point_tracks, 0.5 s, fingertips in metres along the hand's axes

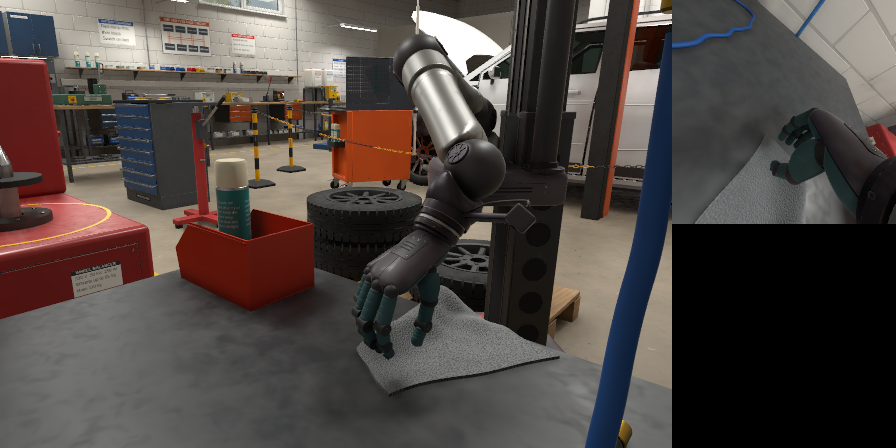R 82 147 586, -2 96 26, -86 12 -49, 34, tips 15 22 125, 21 71 125, 4 72 126, -12 72 121, -28 74 109. Camera 346, 0 -97 -26
0: (406.4, 249.0, 0.554)
1: (417.5, 334.9, 0.599)
2: (383.2, 345.3, 0.572)
3 thumb: (0.015, 0.022, 0.125)
4 index: (0.021, 0.071, 0.125)
5 middle: (0.004, 0.072, 0.126)
6 ring: (-0.012, 0.072, 0.121)
7 little: (-0.028, 0.074, 0.109)

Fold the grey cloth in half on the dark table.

0: (452.2, 244.9, 0.574)
1: (452.4, 324.8, 0.628)
2: (435.2, 341.3, 0.585)
